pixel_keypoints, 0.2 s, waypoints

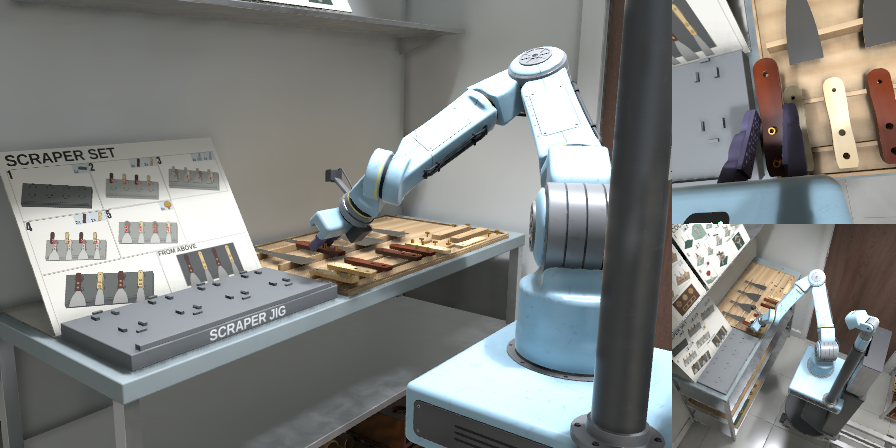R -18 33 1237, -55 58 59, 65 -14 74, 23. Base. Camera 363, 0 -98 -20

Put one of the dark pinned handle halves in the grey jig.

R505473468464534477472530463
